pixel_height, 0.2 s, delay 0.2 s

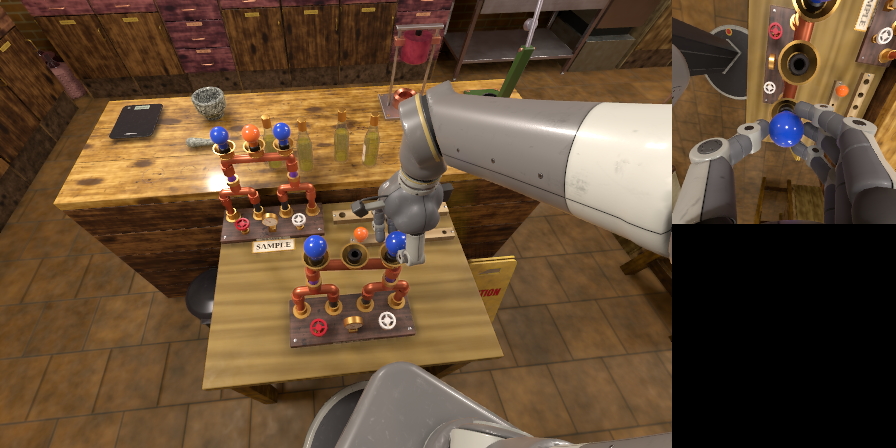R 126 521 318, 1 100 0, -20 0 98, 42, tips 0 -30 176, 30 22 177, 0 34 179, -30 23 177. Base. Head 32 55. Camera 922, 0 82 57, 100 0 0

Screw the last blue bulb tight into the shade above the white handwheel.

R396240399500593501485t500508498i500500500m500485496r500501500 B500500500 E499500
